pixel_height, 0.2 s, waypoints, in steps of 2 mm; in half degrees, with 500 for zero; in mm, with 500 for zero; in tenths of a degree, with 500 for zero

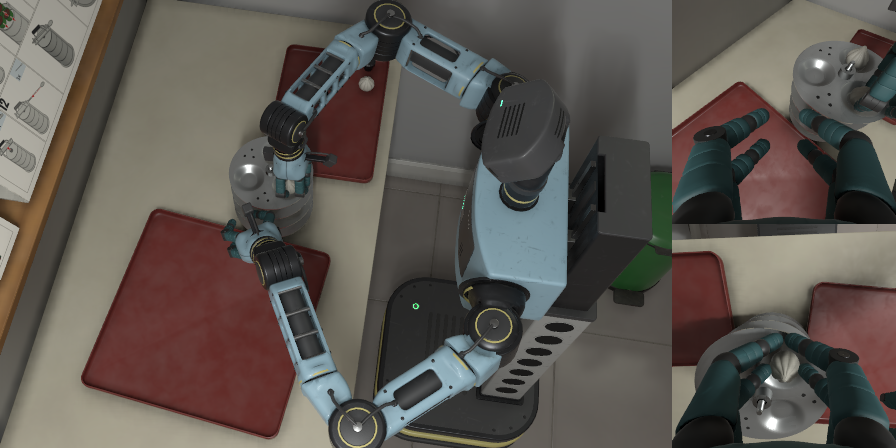R -42 1460 801, 9 100 -1, -18 0 -98, 1, tips 19 -8 130, 19 9 130, -19 23 131, -19 -22 131. L -138 1439 690, -33 67 67, 89 0 45, 28, tips 19 22 131, 19 -22 131, -19 -23 131, -19 23 131. Base. Camera 2390, 2 90 44, 100 -3 0

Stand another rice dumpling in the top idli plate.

R297178475500497500537t500481501i500519501m500505500r500494500 L246227475500500500499t500500500i500500500m500500500r500500500 B500500500
